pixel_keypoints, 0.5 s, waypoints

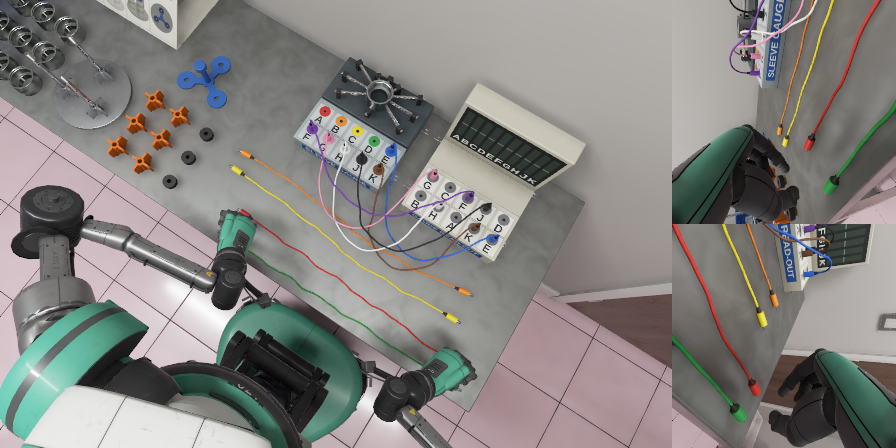R 262 326 941, 58 52 62, 55 -82 17, 9, tips 15 29 124, 16 64 125, 7 43 75, -10 40 66, -22 39 59. L -247 7 1008, -58 -20 79, -56 80 -20, 8, tips 15 -30 124, 15 -64 125, 7 -43 74, -10 -40 66, -22 -39 59. Base. Camera 1877, 0 -22 -98

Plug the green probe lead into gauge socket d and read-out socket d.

R588702515612745503621724505t500500500i500501500m500500500r500500500l500500500 L416534516386520507395502508t500500500i500500500m500500500r500500500l501500499 B500500500
